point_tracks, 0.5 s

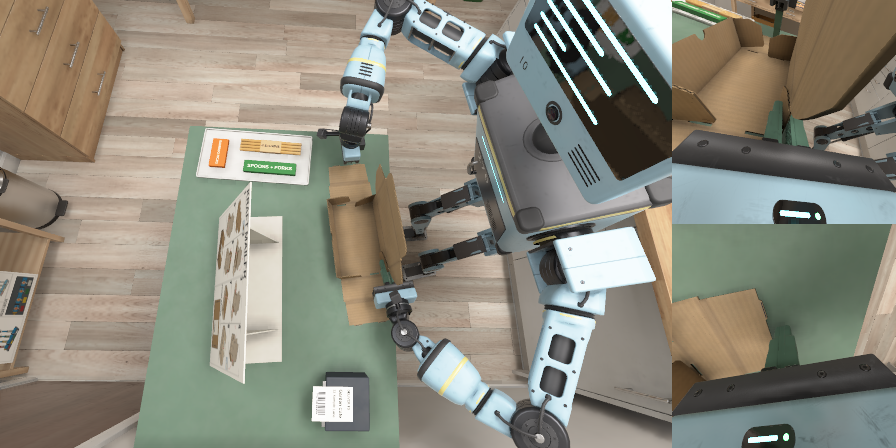R 35 -216 1010, -6 26 96, -12 -96 25, 0. L 145 118 899, -17 -81 56, 99 -14 9, 7. Base. Camera 1770, 5 -28 -96
0: (349.4, 138.7, 0.895)
1: (345.8, 160.5, 1.008)
2: (345.0, 155.0, 1.013)
10: (395.5, 301.9, 0.831)
11: (388.4, 262.4, 0.900)
12: (379.7, 263.8, 0.898)
base: (0.000, 0.000, 0.000)

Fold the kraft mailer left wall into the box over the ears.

0: (349.6, 144.0, 0.896)
1: (345.9, 164.8, 1.010)
2: (345.1, 159.2, 1.014)
10: (395.1, 301.9, 0.835)
11: (387.0, 262.8, 0.903)
12: (380.5, 263.8, 0.902)
